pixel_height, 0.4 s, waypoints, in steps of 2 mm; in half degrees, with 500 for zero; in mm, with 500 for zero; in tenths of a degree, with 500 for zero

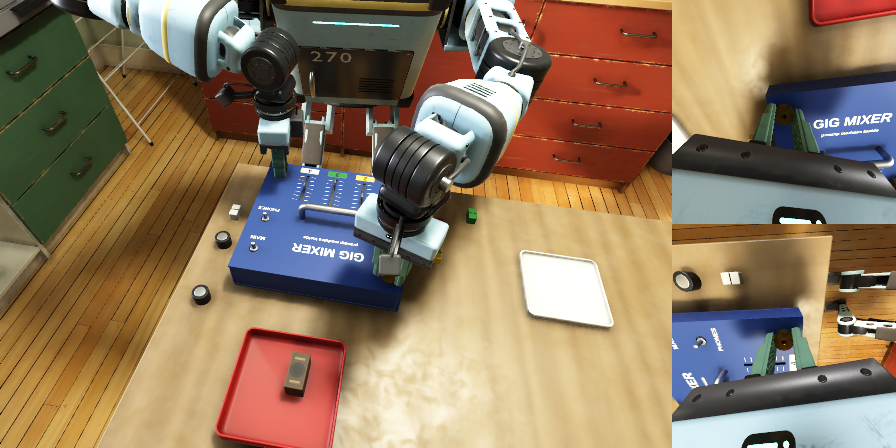R -93 514 583, -1 100 1, -1 -1 100, 23. L 91 511 347, -1 100 1, -87 -1 50, 24. Base. Camera 1420, 2 76 65, 100 -2 0

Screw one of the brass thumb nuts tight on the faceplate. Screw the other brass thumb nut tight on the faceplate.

R279164454500466500512 L389270456501465500511 B500500500
